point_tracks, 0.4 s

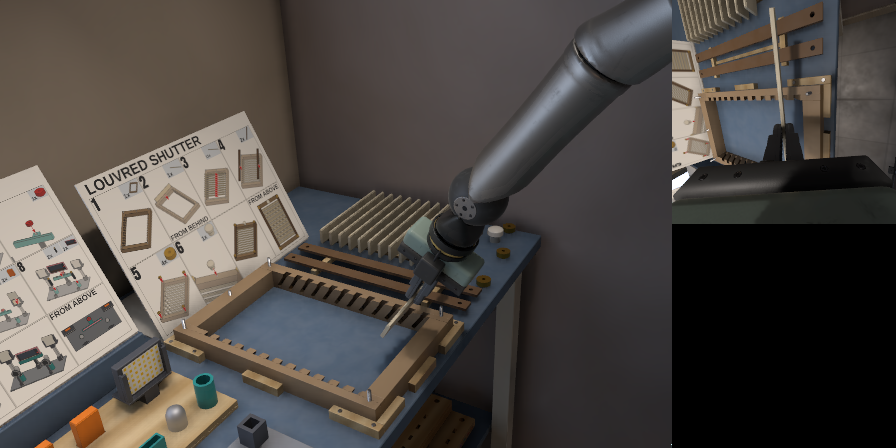R 125 106 1006, -27 64 72, 77 59 -24, 5. Base. Camera 1459, -8 -89 -45
0: (446.4, 244.1, 0.919)
1: (409.6, 287.1, 1.008)
2: (422.5, 296.9, 1.003)
base: (0.000, 0.000, 0.000)

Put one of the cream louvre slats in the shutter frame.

0: (444.0, 285.8, 0.860)
1: (398.4, 324.4, 0.948)
2: (408.7, 334.0, 0.944)
